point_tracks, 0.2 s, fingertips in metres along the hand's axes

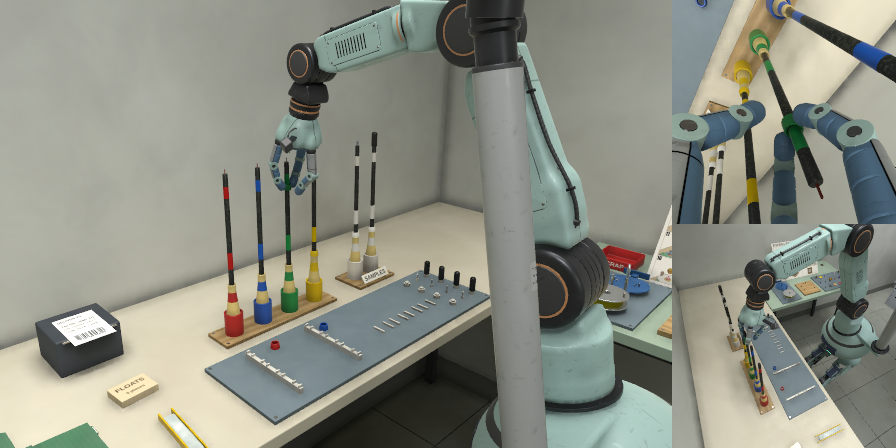R -94 -85 1172, -20 86 48, -71 -46 53, 24, tips 0 -25 147, 15 8 150, -15 9 150. Base. Camera 603, 1 -94 -33
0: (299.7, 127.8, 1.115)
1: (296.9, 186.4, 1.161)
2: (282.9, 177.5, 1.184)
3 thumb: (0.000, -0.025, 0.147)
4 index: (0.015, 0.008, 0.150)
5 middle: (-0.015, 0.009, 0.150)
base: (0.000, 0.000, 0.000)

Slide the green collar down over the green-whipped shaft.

0: (304.8, 136.3, 1.112)
1: (294.9, 190.7, 1.169)
2: (286.0, 183.6, 1.183)
4 index: (0.009, 0.008, 0.148)
5 middle: (-0.009, 0.008, 0.148)
